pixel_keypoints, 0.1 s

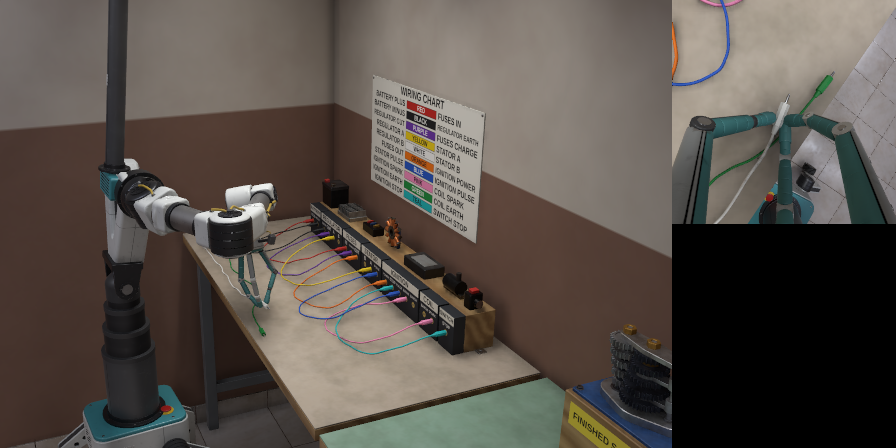R -213 220 2157, 18 98 3, -86 18 -49, 5, tips 0 -18 199, 5 2 201, -2 3 199. Base. Camera 997, 0 -94 -34

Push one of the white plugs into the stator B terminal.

R421542504438599511427606504t500519494i472485485m522486488 B500500500
